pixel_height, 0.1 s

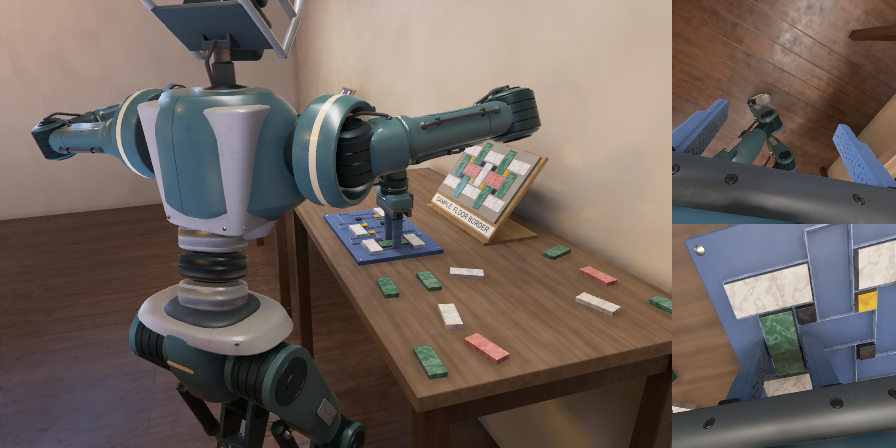R 127 454 1067, 1 100 0, -26 0 96, 37. L -420 333 1281, 0 100 0, 86 0 50, 110. Base. Camera 485, -1 36 93, 100 3 0

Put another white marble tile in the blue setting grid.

R394234043500502500504 L187173151 B500500500
